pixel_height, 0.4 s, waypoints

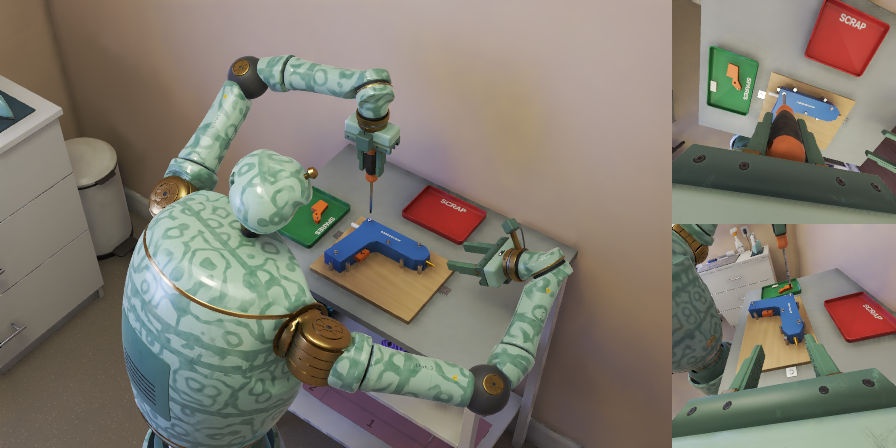R 261 1391 1313, -73 40 55, 60 1 80, 56. L 73 1297 1494, 0 100 -1, 85 0 -52, 31. Base. Camera 1514, 0 70 71, 100 0 0

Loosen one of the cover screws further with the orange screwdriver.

R461256123499500500501 L370173198500439500469 B500500500
